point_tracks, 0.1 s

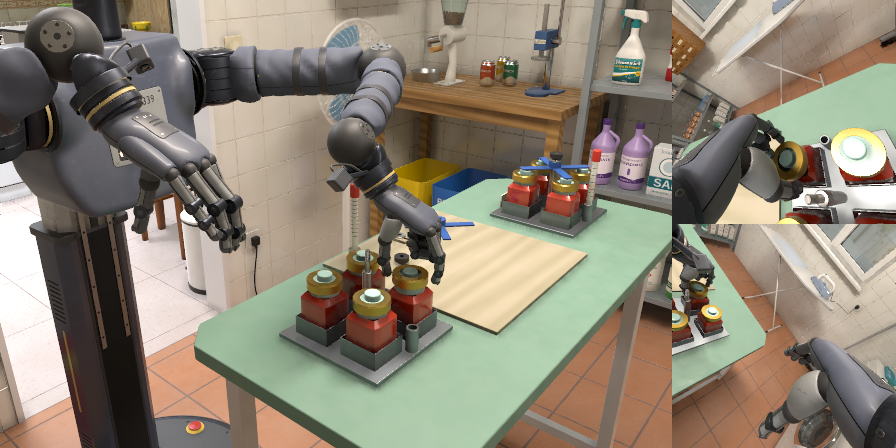R -164 5 682, 1 92 39, 96 9 -26, 96, tips 15 -12 123, 21 106 124, 4 106 125, -13 107 122, -28 104 102. L 117 75 962, 1 92 39, -93 -13 34, 42, tips 15 -8 125, 14 -85 125, 6 -44 74, -10 -40 66, -21 -39 60. Base. Camera 557, -1 -92 -39
0: (173.5, 120.0, 0.635)
1: (139.5, 222.6, 0.697)
2: (234.4, 232.8, 0.666)
3: (0.015, -0.012, 0.123)
4: (0.021, 0.106, 0.124)
5: (0.004, 0.106, 0.125)
6: (-0.013, 0.107, 0.122)
7: (-0.028, 0.104, 0.102)
10: (413.3, 199.0, 0.916)
11: (391.2, 268.4, 0.973)
12: (429.8, 274.6, 0.952)
13: (0.015, -0.008, 0.125)
14: (0.014, -0.085, 0.125)
15: (0.006, -0.044, 0.074)
16: (-0.010, -0.040, 0.066)
17: (-0.021, -0.039, 0.060)
base: (0.000, 0.000, 0.000)

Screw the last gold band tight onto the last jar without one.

0: (173.5, 120.1, 0.635)
1: (139.6, 222.7, 0.696)
2: (234.5, 232.9, 0.666)
10: (414.0, 199.4, 0.915)
11: (391.3, 272.7, 0.960)
12: (430.6, 270.8, 0.964)
14: (0.015, -0.085, 0.125)
